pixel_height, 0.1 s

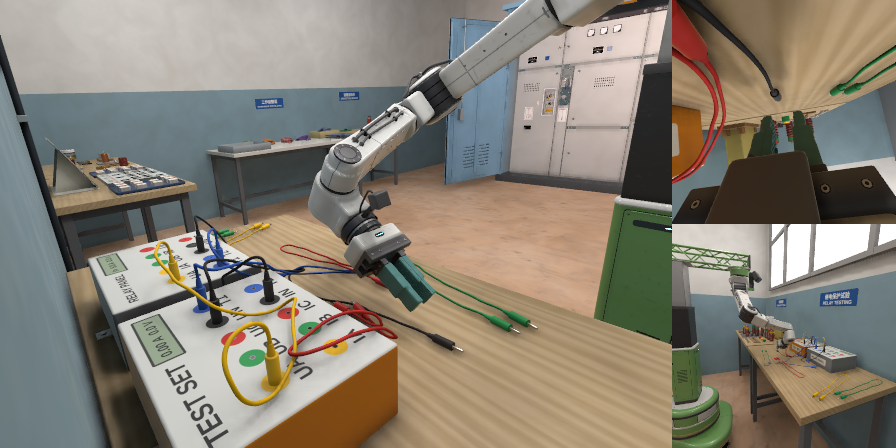R 107 278 481, 55 57 -61, 74 0 67, 22. Base. Camera 335, -2 31 95, 100 6 0

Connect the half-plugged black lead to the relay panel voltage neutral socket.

R418298054500500500500 B500500500
